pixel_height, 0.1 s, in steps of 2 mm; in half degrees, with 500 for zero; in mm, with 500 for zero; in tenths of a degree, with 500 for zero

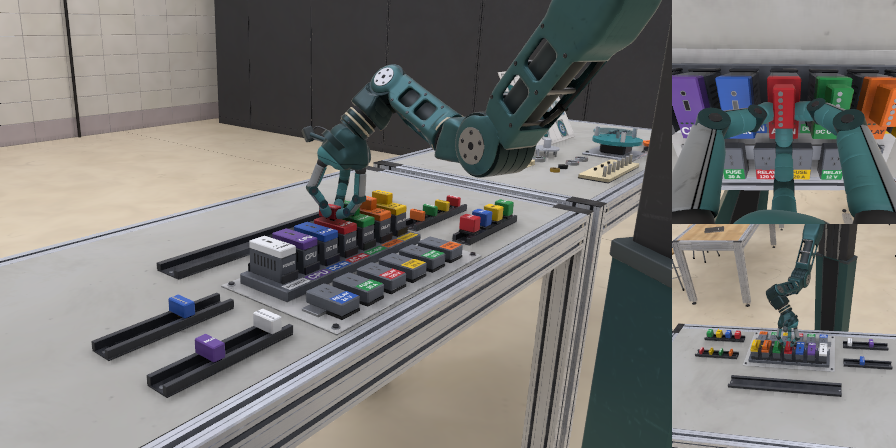R 6 341 1127, -12 99 11, 93 8 35, 13, tips 0 -17 150, 15 8 151, -9 5 149. Base. Camera 1245, 1 31 95, 100 -2 0

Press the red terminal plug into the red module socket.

R335214447498500499522t501537473i460473457m533479468 B500500500
